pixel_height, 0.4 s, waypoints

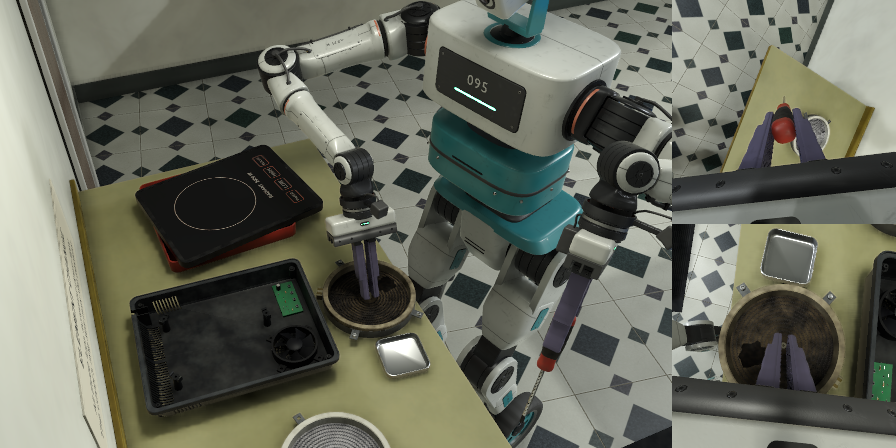R 70 1000 894, 13 91 -39, -94 0 -33, 9. L 318 764 594, -26 88 -39, -49 -47 -74, 27. Base. Camera 1035, 0 68 74, 100 0 0

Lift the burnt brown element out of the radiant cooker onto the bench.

R369290035500500500517 L556336272500500500473 B500500500
